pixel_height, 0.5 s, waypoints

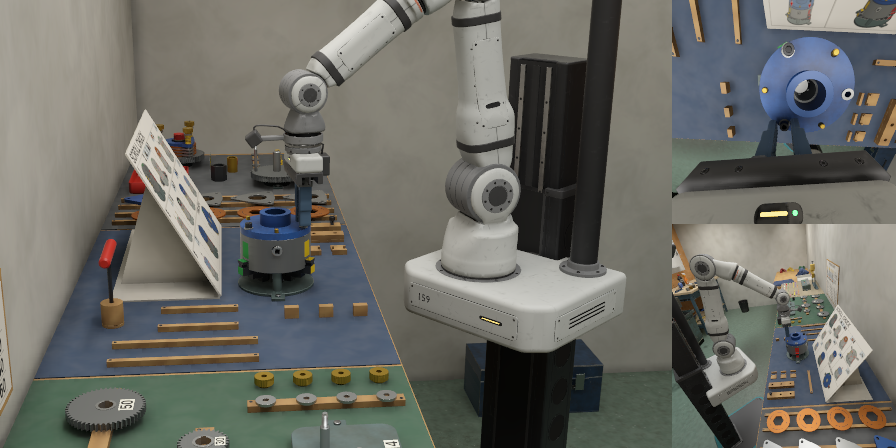R -55 476 1592, 0 100 0, -24 0 97, 19. Base. Camera 611, 0 29 96, 100 -1 0

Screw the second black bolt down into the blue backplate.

R302216136501361500500 B500500500
